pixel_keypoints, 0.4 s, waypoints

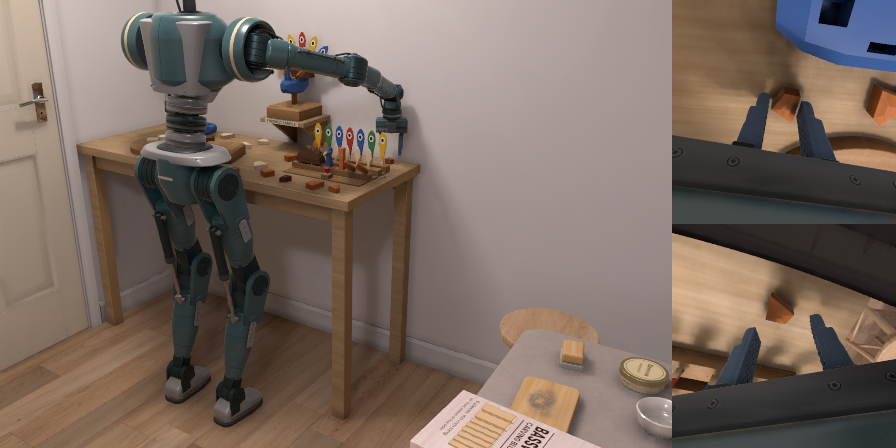R 196 -259 2337, 0 93 36, 100 2 -5, 53. L -660 -395 2748, 0 94 35, 76 23 -61, 30. Base. Camera 643, 0 -93 -36

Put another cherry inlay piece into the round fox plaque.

R554341500 L341314499346358501341357498 B500500500
